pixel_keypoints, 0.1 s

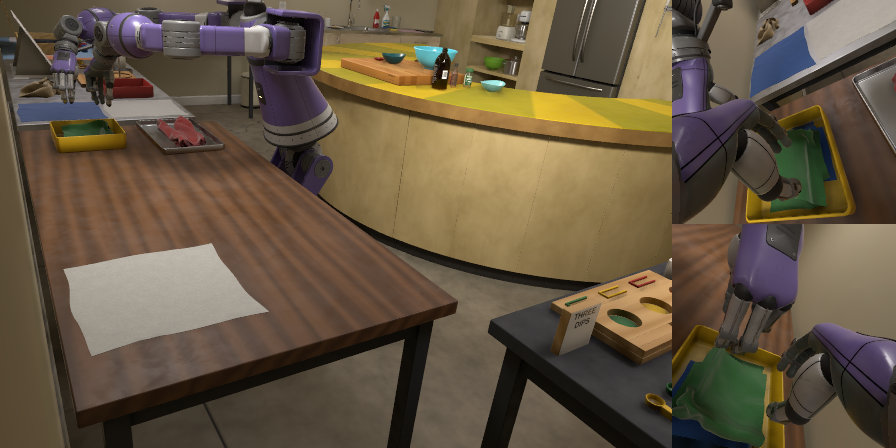R -815 -387 1641, -9 95 31, 24 33 -91, 42, tips 15 18 124, 24 75 125, 6 75 126, -10 40 66. L -707 -375 1633, -4 95 32, 75 24 -61, 42, tips 15 -18 124, 24 -75 125, 6 -76 125, -10 -40 66. Base. Camera 1409, 8 -91 -41

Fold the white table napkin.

R233249490239308494232312488t500500500i500500500m500500500r500500499 L266256476276320482266317476t500500500i500500500m500500500 B500500500
